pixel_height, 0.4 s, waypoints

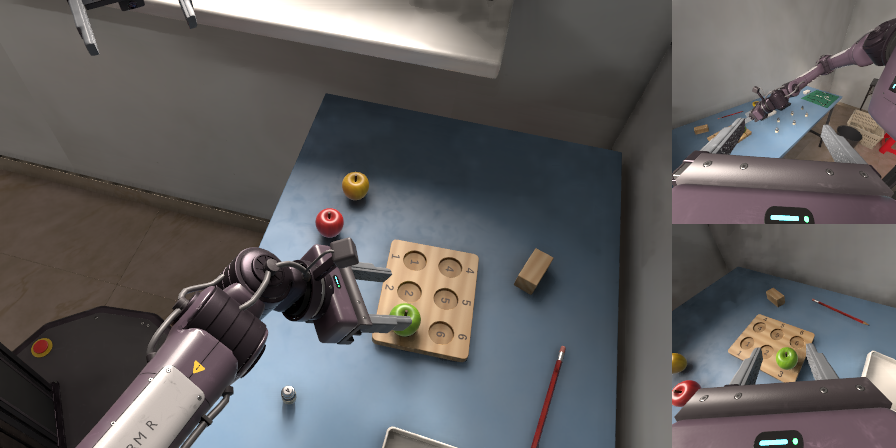R 65 678 348, 77 59 24, 30 0 -96, 62. L -239 447 593, 38 20 -90, -92 2 -38, 110. Camera 786, -1 82 57, 100 1 0

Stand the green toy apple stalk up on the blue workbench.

R404307067500500500464 L140028339500500500500
